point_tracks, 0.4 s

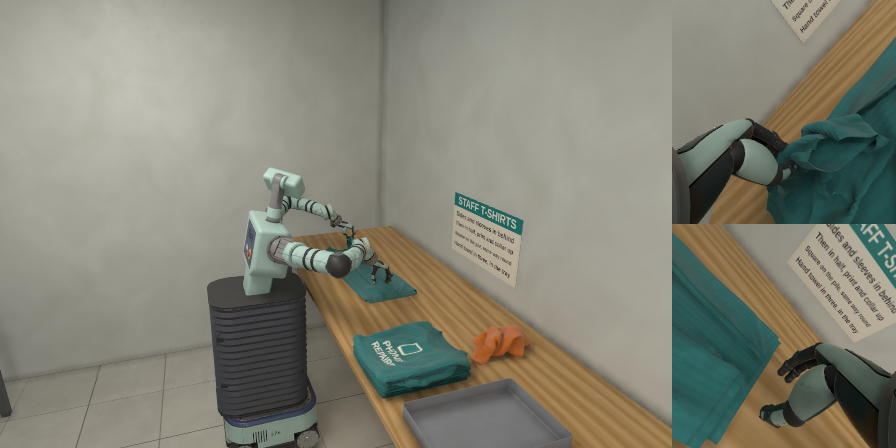R 198 252 1990, 1 95 31, 96 -10 28, 42, tips 12 12 105, 18 66 105, 3 67 105. L 74 81 2475, 15 93 34, -94 23 -23, 0, tips 15 -37 102, 19 -49 105, 4 -48 104. Base. Camera 960, -1 -95 -31
0: (380.4, 254.9, 1.953)
1: (373.4, 281.1, 1.982)
2: (386.4, 279.2, 1.998)
3: (0.012, 0.012, 0.105)
4: (0.018, 0.066, 0.105)
5: (0.003, 0.067, 0.105)
10: (345.5, 217.4, 2.434)
11: (346.9, 238.2, 2.472)
12: (350.3, 237.4, 2.477)
13: (0.015, -0.037, 0.102)
14: (0.019, -0.049, 0.105)
15: (0.004, -0.048, 0.104)
base: (0.000, 0.000, 0.000)

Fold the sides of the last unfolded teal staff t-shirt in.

0: (380.5, 255.0, 1.953)
1: (373.5, 281.2, 1.982)
2: (386.4, 279.3, 1.998)
5: (0.003, 0.066, 0.105)
10: (351.2, 211.5, 2.437)
11: (352.5, 232.4, 2.475)
12: (355.9, 231.6, 2.480)
13: (0.015, -0.050, 0.096)
14: (0.017, -0.038, 0.100)
15: (0.003, -0.044, 0.102)
